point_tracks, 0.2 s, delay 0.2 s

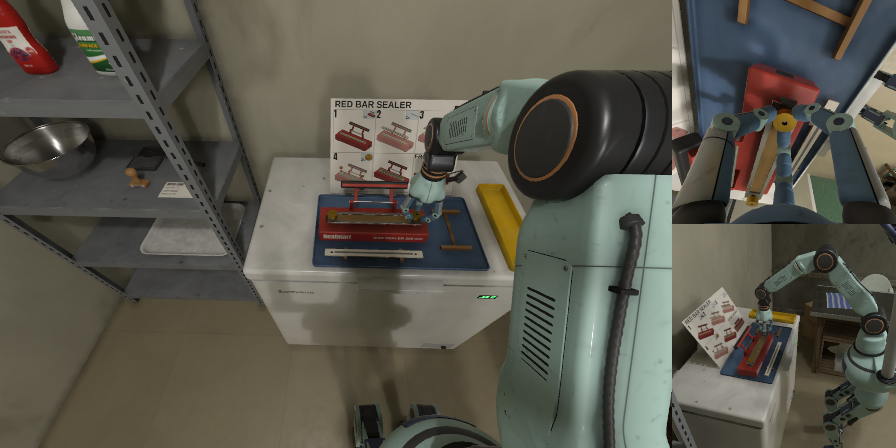R 231 -29 745, 0 61 79, -24 77 -59, 23, tips 0 -18 147, 17 9 147, -18 10 147. Base. Head 0 52. Camera 665, 0 -62 -79
0: (428.3, 181.8, 0.650)
1: (417.0, 207.3, 0.757)
2: (416.2, 218.6, 0.732)
3: (0.000, -0.018, 0.147)
4: (0.017, 0.009, 0.147)
5: (-0.018, 0.010, 0.147)
base: (0.000, 0.000, 0.000)
head: (0.000, 0.906)

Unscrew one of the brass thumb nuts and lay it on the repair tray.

0: (428.0, 181.8, 0.650)
1: (421.6, 207.5, 0.757)
2: (410.6, 218.4, 0.732)
3: (0.000, -0.025, 0.146)
4: (0.022, 0.013, 0.147)
5: (-0.022, 0.013, 0.147)
